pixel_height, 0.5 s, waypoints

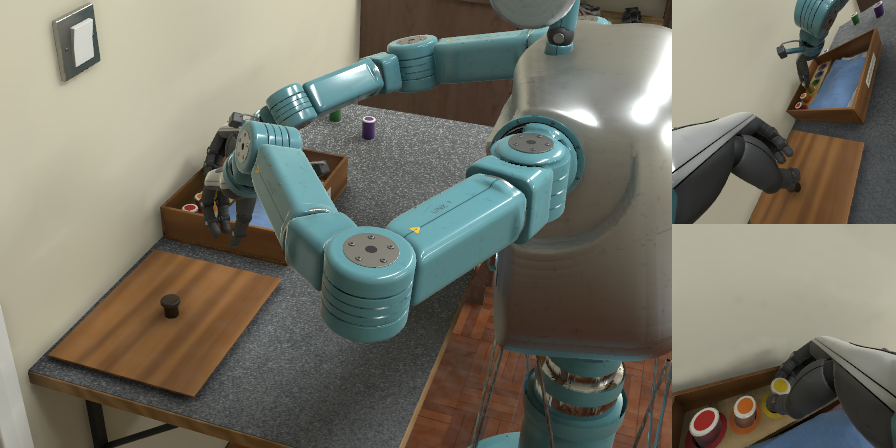R -211 774 1408, -47 87 -18, -40 -3 92, 21, tips 15 27 125, 21 63 125, 3 64 125. L -149 692 1088, -10 99 4, 61 9 -79, 18, tips 15 -31 124, 21 -64 125, 4 -64 125. Base. Camera 845, 1 53 85, 100 -1 0

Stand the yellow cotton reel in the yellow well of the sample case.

R214181059500500500485t500512497i500494498m500494498 L227231153500500500501t500501500i500500500 B500500500
